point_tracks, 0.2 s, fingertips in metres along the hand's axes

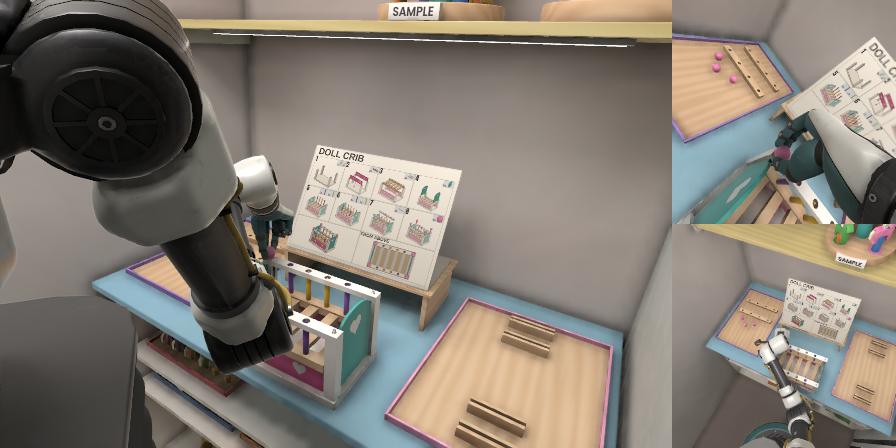R -151 57 919, -4 92 40, 15 -39 91, 16, tips 15 31 124, 24 59 124, 7 65 125, -10 43 56, -22 42 51. Base. Camera 601, 3 -92 -40
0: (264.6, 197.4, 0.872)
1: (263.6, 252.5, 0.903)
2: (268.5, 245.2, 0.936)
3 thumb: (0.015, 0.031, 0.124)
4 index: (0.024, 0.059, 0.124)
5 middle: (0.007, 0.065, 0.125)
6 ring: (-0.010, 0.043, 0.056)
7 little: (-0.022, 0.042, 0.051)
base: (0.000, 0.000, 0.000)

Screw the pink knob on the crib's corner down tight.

0: (264.5, 197.5, 0.872)
1: (264.5, 250.9, 0.911)
2: (267.8, 246.9, 0.929)
3 thumb: (0.027, 0.054, 0.116)
4 index: (0.022, 0.050, 0.121)
5 middle: (0.005, 0.051, 0.119)
6 ring: (-0.011, 0.043, 0.055)
